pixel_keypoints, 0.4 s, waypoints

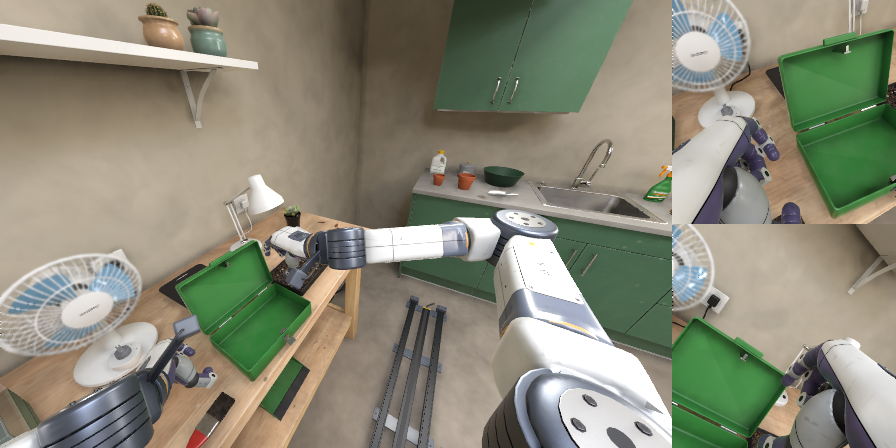R -143 94 549, -41 60 69, -70 -69 18, 35, tips 15 12 125, 15 82 125, 6 43 74, -10 40 66, -21 39 59. L -257 268 432, 28 54 79, 82 29 -49, 29, tips 16 -17 107, 16 -77 107, 7 -44 74, -10 -40 66, -22 -39 60. Base. Camera 634, 0 -87 -50

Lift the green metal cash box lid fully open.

R454514502447567502435546500t500500500i500499500m500500500r500500500l500500500 L308699501374718498360693504t500500500i501500500m500500500r500500500l501500500 B500500500
